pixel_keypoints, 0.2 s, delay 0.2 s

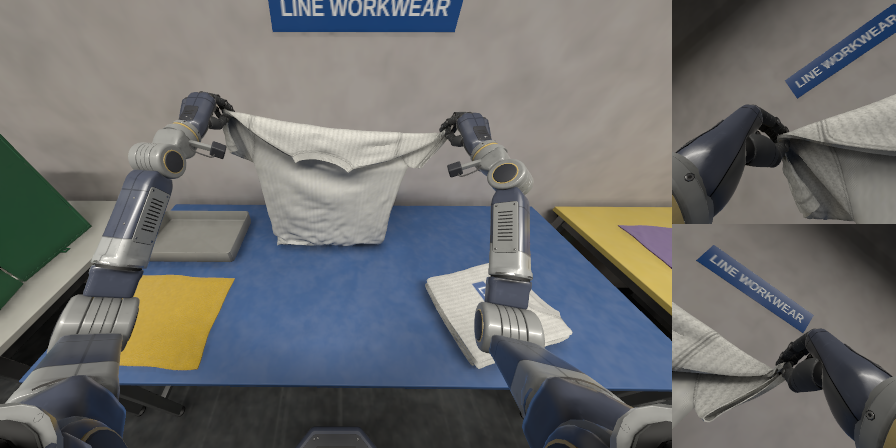R 307 -254 631, -16 -27 95, -8 -96 -28, 0, tips 11 53 118, 21 58 126, 3 61 126, -12 53 122, -28 54 109. L -288 -284 596, 15 -27 95, -7 96 28, 0, tips 17 -53 119, 23 -62 127, 4 -56 125, -13 -50 122, -27 -53 109. Base. Head 0 42. Camera 728, 0 -74 -67

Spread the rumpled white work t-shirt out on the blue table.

R643375473609390480609378481t510526482i499475488m502487494r500500500l500500500 L353347471389369478390356479t503474482i496530486m501511494r500500500l500500500 B500500500
